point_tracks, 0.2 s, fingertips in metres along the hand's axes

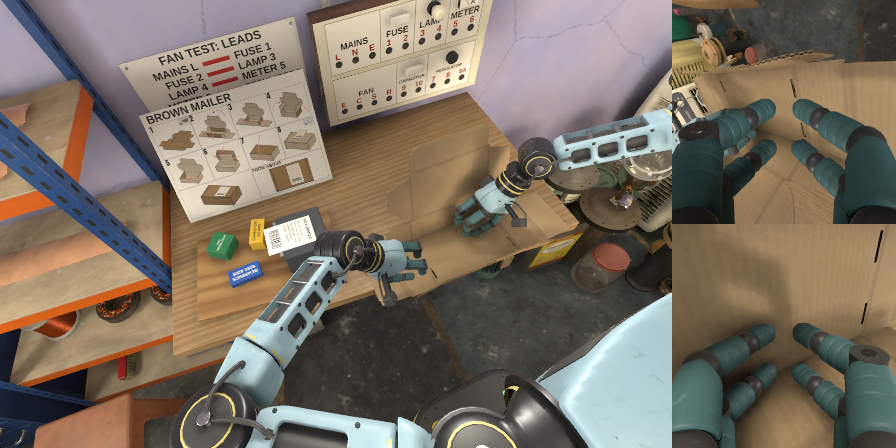R 317 6 869, -39 62 68, -87 -1 -49, 12, tips 18 -14 131, 19 14 131, -19 14 131, -19 -14 131. L 160 86 751, 70 19 69, -70 42 58, 12, tips 19 14 131, 19 -14 131, -19 -14 131, -19 14 131. Base. Camera 1559, -12 -56 -82
0: (500.6, 191.7, 0.787)
1: (470.5, 225.5, 0.877)
2: (461.2, 225.4, 0.861)
3 thumb: (0.018, -0.014, 0.131)
4 index: (0.019, 0.014, 0.131)
5 middle: (-0.019, 0.014, 0.131)
6 ring: (-0.019, -0.014, 0.131)
10: (376.3, 256.9, 0.668)
11: (405.4, 267.0, 0.760)
12: (417.9, 261.6, 0.742)
13 thumb: (0.019, 0.014, 0.131)
14 index: (0.019, -0.014, 0.131)
15 middle: (-0.019, -0.014, 0.131)
16 ring: (-0.019, 0.014, 0.131)
base: (0.000, 0.000, 0.000)

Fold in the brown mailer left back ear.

0: (500.0, 194.1, 0.793)
1: (472.1, 227.2, 0.887)
2: (458.4, 227.1, 0.863)
3 thumb: (0.018, -0.031, 0.135)
10: (362.7, 258.8, 0.683)
11: (397.3, 266.8, 0.770)
12: (407.5, 259.1, 0.752)
15 middle: (-0.019, -0.014, 0.132)
16 ring: (-0.019, 0.014, 0.132)
